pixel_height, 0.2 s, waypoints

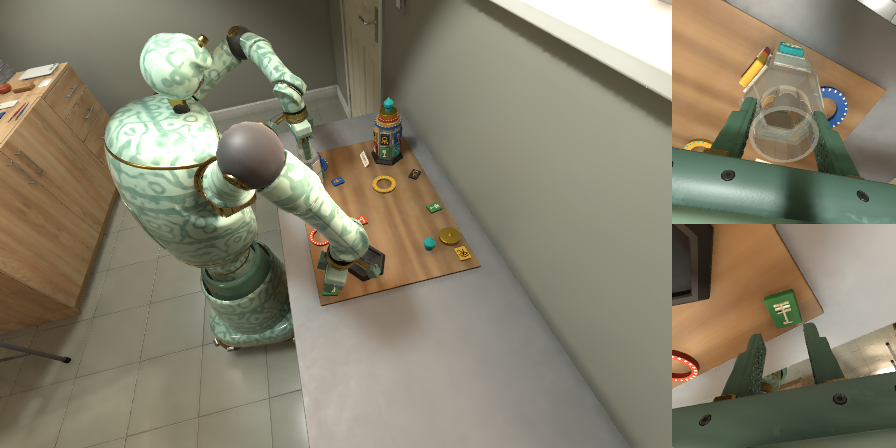R -95 722 385, -31 95 5, -14 0 -99, 38. L -170 618 806, 0 100 0, -43 0 90, 52. Base. Camera 787, -8 78 62, 99 11 0

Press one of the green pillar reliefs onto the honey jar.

R329280065499499500500 L304151163501500500490 B500500500
